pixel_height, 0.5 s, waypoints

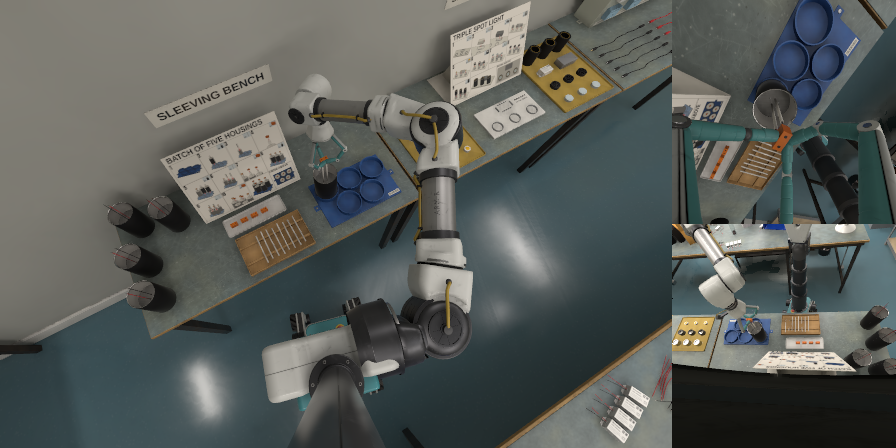R -39 942 578, 7 98 -19, 49 -20 -85, 7, tips 0 -13 163, 4 8 164, -5 7 165. Base. Camera 1157, 0 93 36, 100 0 0

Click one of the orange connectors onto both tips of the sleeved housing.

R325166208500500500493t500516491i486487488m514487487 B500500500
